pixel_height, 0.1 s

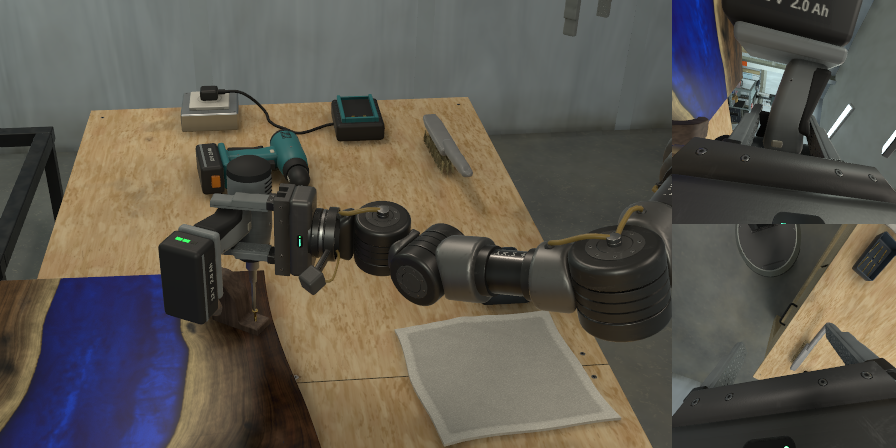R 419 510 1480, 0 100 0, -64 0 -77, 110. L -146 624 1011, -99 -1 14, 1 -100 3, 59. Camera 851, 0 52 85, 100 0 0

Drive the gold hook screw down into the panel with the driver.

R587017341 L220227221496500501491
